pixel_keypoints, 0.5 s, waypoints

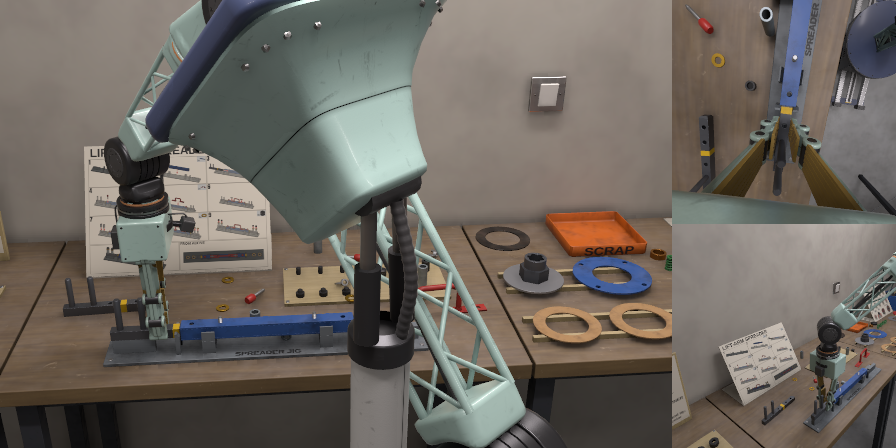R -337 190 1513, 2 91 42, 8 42 -90, 19. Base. Camera 869, 0 -91 -42

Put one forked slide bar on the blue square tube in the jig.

R316565500323643494323652506 B500500500
